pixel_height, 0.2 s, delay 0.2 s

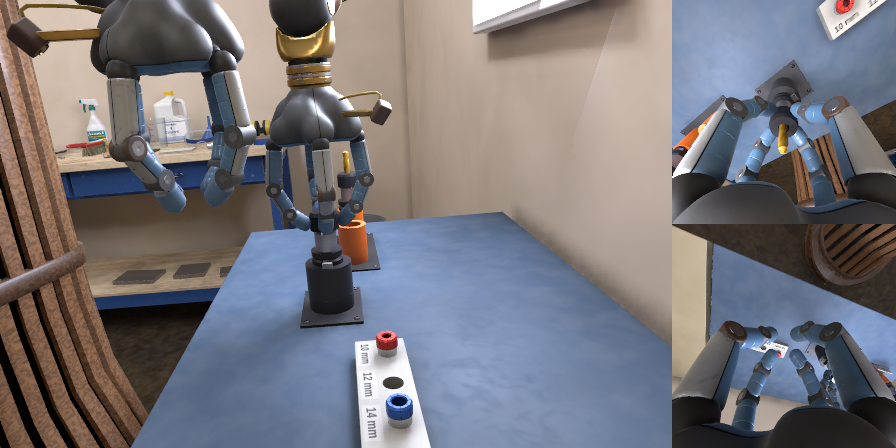R -148 88 466, 0 100 0, 42 0 91, 32, tips 0 -26 179, 26 0 179, 0 26 179, -26 0 178. L -35 186 678, 0 100 0, 15 0 -99, 35, tips 0 27 179, 28 0 179, 0 -27 178, -27 0 178. Camera 330, -2 28 96, 100 9 0

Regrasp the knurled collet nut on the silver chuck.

R191187242500500500501i500500500m500500500r500500500 L322216144500500500502t500502500i501500500m500498500r499500500
